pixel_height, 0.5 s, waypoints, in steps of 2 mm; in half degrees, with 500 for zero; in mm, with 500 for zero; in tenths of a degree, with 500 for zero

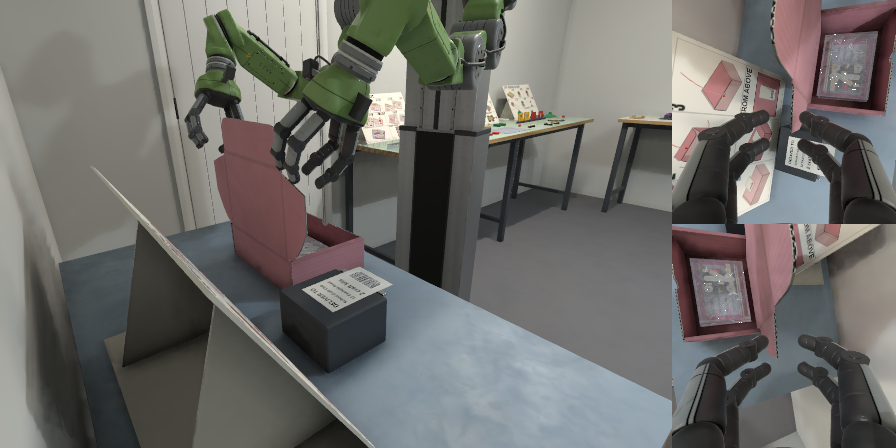R -261 124 811, -6 87 -49, -82 -32 -47, 32, tips 18 -24 147, 18 24 147, -18 24 147, -18 -24 147. L -51 126 542, -49 87 7, 67 32 67, 32, tips 18 24 147, 18 -24 147, -18 -25 147, -18 25 147. Base. Camera 1169, -1 36 93, 100 2 0

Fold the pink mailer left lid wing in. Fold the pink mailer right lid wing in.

R218161502500500500475t500514499i500486499m500486499r500515499 L297193502501499500475t500487499i500515498m500516498r500484498 B500500500
